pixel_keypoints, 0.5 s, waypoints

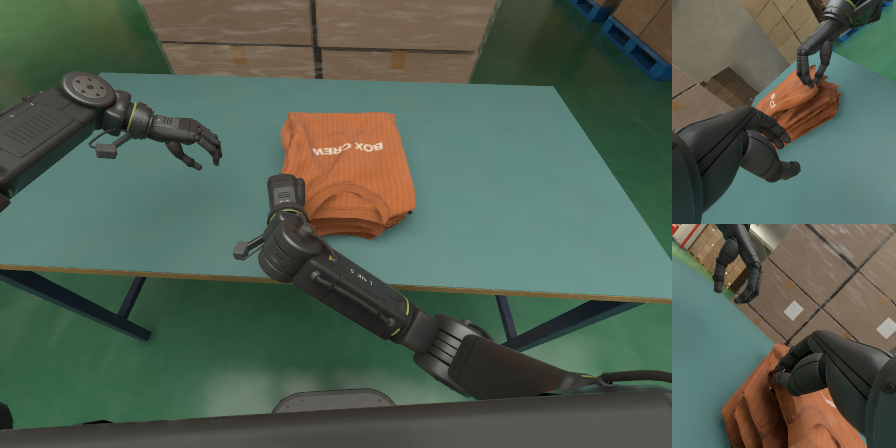R -108 -54 582, -9 1 100, -14 -99 0, 0, tips 13 38 102, 17 47 105, 4 46 105, -11 40 102, -23 43 92. L -272 -128 607, 23 52 82, -95 30 8, 27, tips 12 -20 105, 18 -60 105, 4 -59 105, -11 -60 102, -23 -61 92. Base. Head -3 55. Camera 550, 0 -57 -82

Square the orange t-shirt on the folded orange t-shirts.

R438459524445475519444461519t504530481i499480490m501490495r500500500 L329337500361411499379403500t500499500i500501500m500500500r501500500l500501500 B500500500 E500499
